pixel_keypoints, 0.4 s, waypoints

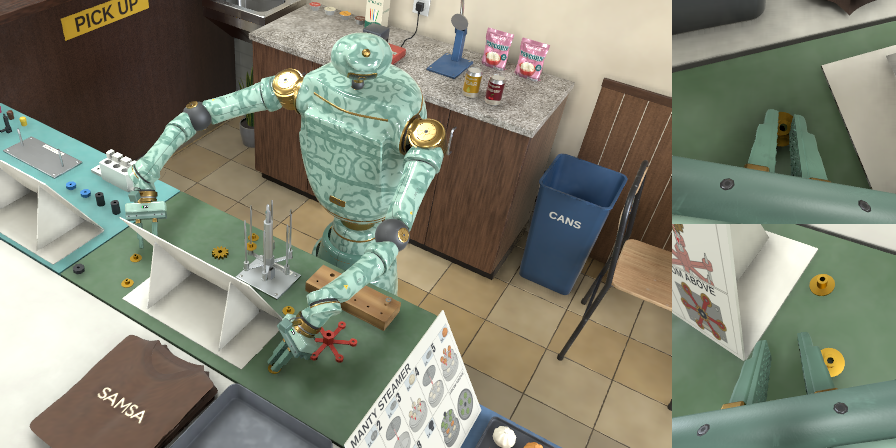R -545 59 1920, 8 99 -7, -99 7 -15, 27. L -154 352 1666, -60 76 26, -46 -59 67, 13. Base. Camera 1356, 6 -77 -63

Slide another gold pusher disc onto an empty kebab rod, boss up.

R297469502307530502290531502 L466656499437702497440710502 B500501500
